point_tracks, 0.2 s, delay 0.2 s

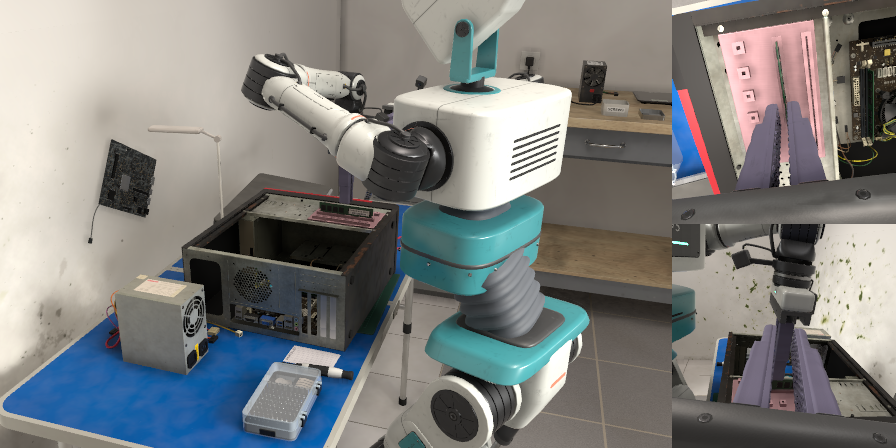R 119 -243 1630, -50 32 -81, -87 -20 46, 16. L 24 -63 1540, -1 93 37, -34 34 -88, 8. Base. Camera 739, 1 -93 -38
0: (403.1, 115.9, 1.726)
1: (389.6, 125.9, 1.621)
2: (376.5, 124.1, 1.638)
10: (346.0, 146.2, 1.496)
11: (343.2, 197.8, 1.528)
12: (347.1, 194.1, 1.553)
base: (0.000, 0.000, 0.000)

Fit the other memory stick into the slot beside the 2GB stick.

0: (403.1, 116.0, 1.727)
1: (389.7, 126.0, 1.622)
2: (376.5, 124.2, 1.638)
10: (345.0, 151.3, 1.497)
11: (342.3, 202.7, 1.530)
12: (346.3, 198.7, 1.555)
